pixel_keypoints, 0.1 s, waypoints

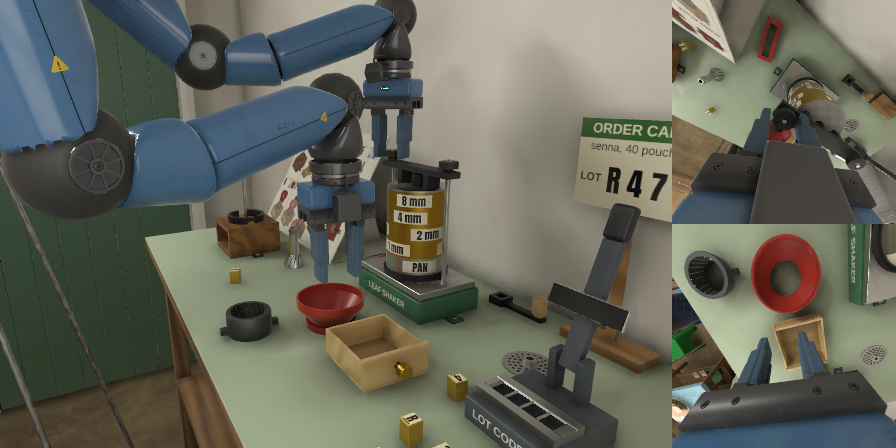R 2 62 667, 2 97 26, 92 -12 36, 38. L 99 -132 860, 1 96 27, 80 15 -59, 38. Base. Camera 361, -2 -96 -27

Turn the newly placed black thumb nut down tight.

R499439500 L556285505 B499500500
